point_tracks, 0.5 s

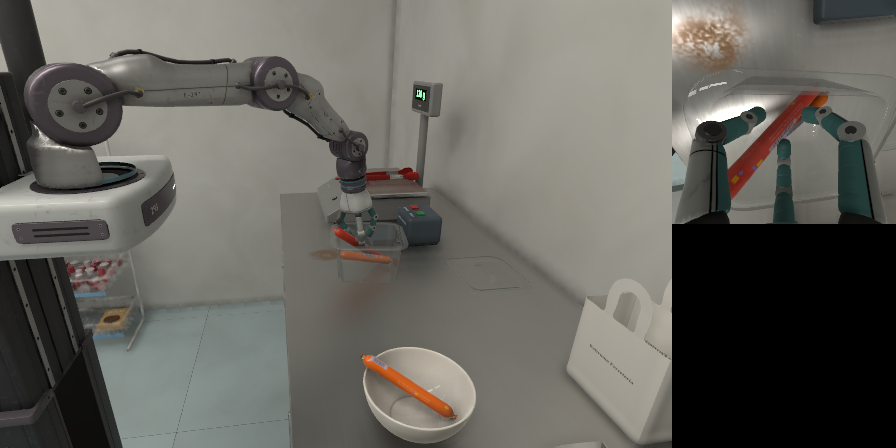R 59 30 958, 14 87 47, 89 10 -45, 39, tips 0 -27 123, 23 13 123, -23 13 123. Camera 471, 0 -93 -37
0: (353.5, 190.0, 0.902)
1: (348.1, 233.8, 0.972)
2: (370.6, 236.6, 0.945)
3: (0.000, -0.027, 0.123)
4: (0.023, 0.013, 0.123)
5: (-0.023, 0.013, 0.123)

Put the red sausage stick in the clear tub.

0: (347.0, 168.4, 0.869)
1: (343.7, 213.9, 0.946)
2: (369.7, 215.7, 0.915)
3: (0.000, -0.033, 0.123)
4: (0.029, 0.017, 0.123)
5: (-0.029, 0.016, 0.123)
